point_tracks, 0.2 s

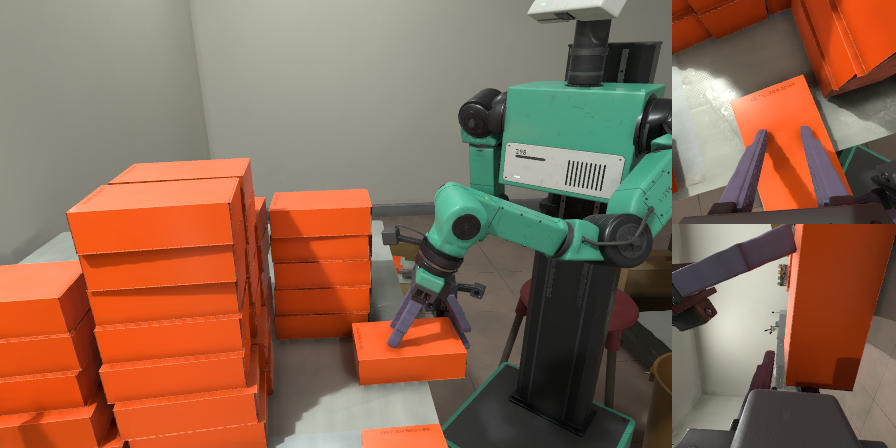R 217 188 782, 6 37 -93, 3 93 37, 22. L 101 180 774, -37 83 42, 20 -37 91, 40. Camera 522, -4 -93 -37
0: (442.8, 296.9, 0.893)
1: (463.2, 322.9, 0.774)
2: (461.5, 343.8, 0.790)
10: (427.2, 274.0, 0.724)
11: (396.3, 320.0, 0.802)
12: (393.4, 340.5, 0.747)

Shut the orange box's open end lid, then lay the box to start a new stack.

0: (443.2, 297.2, 0.905)
1: (463.5, 312.9, 0.779)
2: (460.3, 352.9, 0.809)
10: (427.5, 276.5, 0.725)
11: (397.5, 322.3, 0.803)
12: (394.6, 343.1, 0.748)
